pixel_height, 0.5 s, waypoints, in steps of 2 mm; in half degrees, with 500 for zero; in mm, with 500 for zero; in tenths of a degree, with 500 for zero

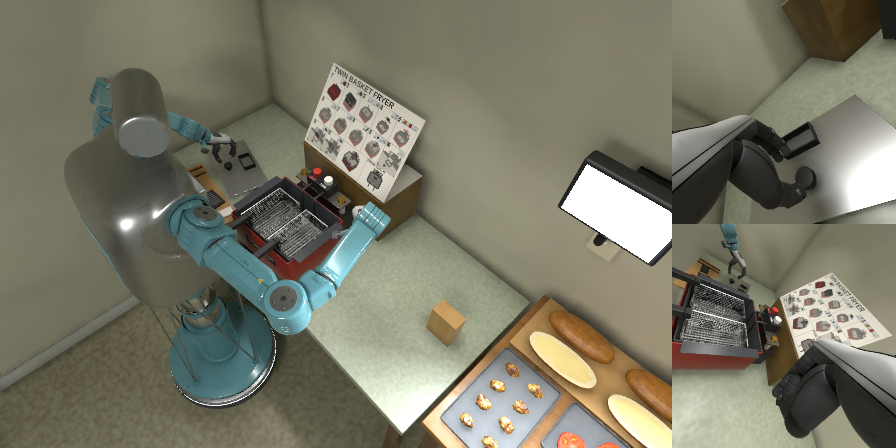R 59 1007 756, 0 100 0, -3 0 100, 0, tips 21 44 81, 17 48 124, 6 44 75. L -457 1256 1345, 0 100 0, -73 0 -68, 44, tips 15 -18 124, 21 -76 125, 4 -77 125. Base. Camera 2139, -1 78 62, 100 1 0

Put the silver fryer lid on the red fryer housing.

R359234566501499500500t500500500i500501500m500500500 L225158436500531500501t500500500i500500500m500500500 B500500500
